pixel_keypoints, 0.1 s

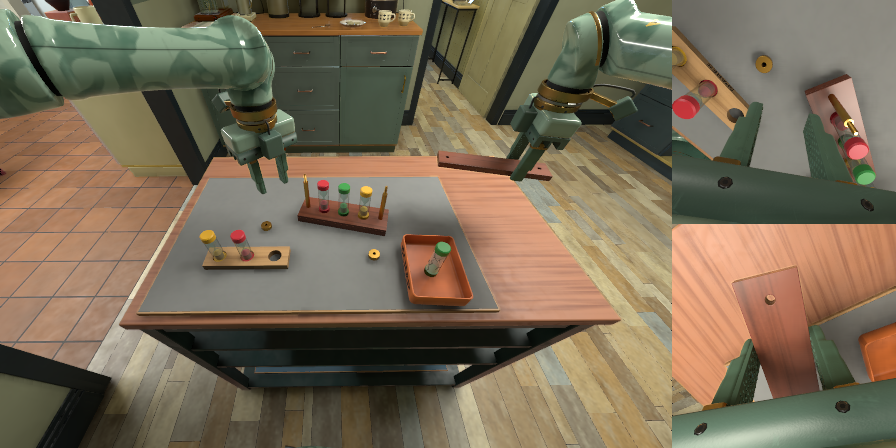R 362 -116 499, 0 67 74, -23 72 -65, 45. L -126 -84 489, 0 66 75, 76 -49 43, 40. Camera 1233, 0 -67 -74

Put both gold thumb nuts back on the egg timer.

R716323500673401496681426504 L410386568438452554413471558
